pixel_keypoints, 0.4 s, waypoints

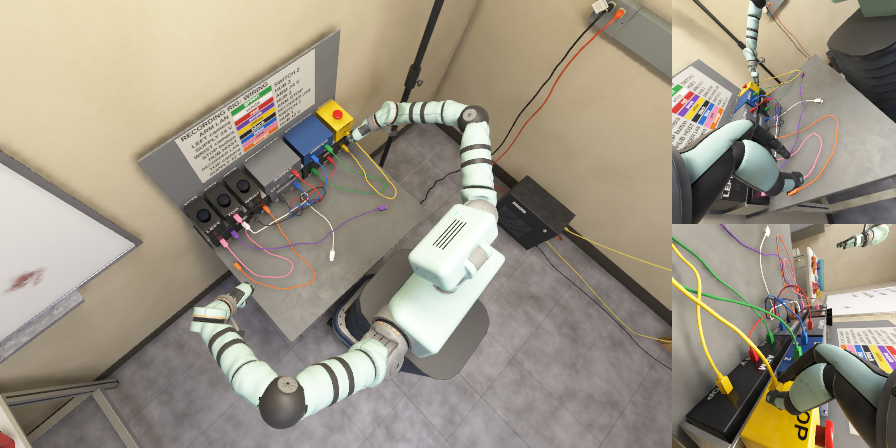R 56 -343 1371, -44 -12 89, -73 62 -28, 3, tips 14 28 104, 13 50 105, 5 38 52. L -262 219 1040, -6 34 94, -45 83 -33, 12, tips 13 -22 104, 13 -57 105, 5 -36 62. Base. Camera 1304, 6 -34 -94

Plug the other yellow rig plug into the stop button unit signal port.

R528362501513366500511369502t500517494i503483493m500500500 L404598500410613502413603499t500500500i500500500m500500500 B500500500
